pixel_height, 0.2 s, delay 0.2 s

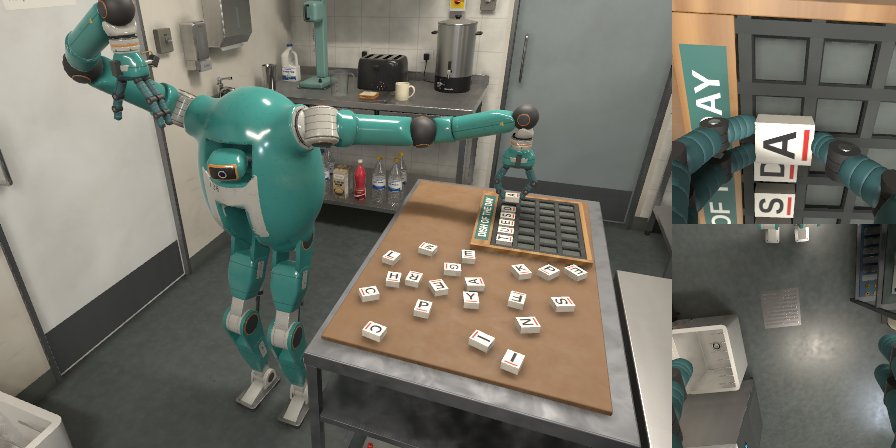R -467 292 1109, 0 100 0, 90 0 -43, 126, tips 0 -75 146, 12 74 147, -12 74 147. L 523 608 1321, 0 100 -1, 94 0 -35, 36, tips 0 27 145, 12 -26 146, -12 -26 147. Base. Camera 679, -1 47 88, 100 2 0

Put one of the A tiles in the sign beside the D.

R140116387 L510193069500501499485t500492498i500504499m500506499 B500500500
